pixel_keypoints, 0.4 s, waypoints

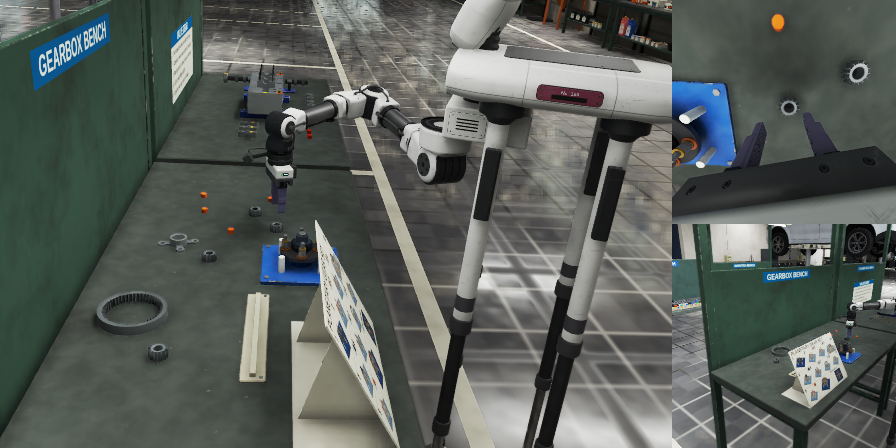R -159 -55 1814, -6 91 41, -34 -40 85, 52. Base. Camera 786, 7 -91 -41

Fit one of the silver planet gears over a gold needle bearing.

R442418508444487509437472508 B500500500
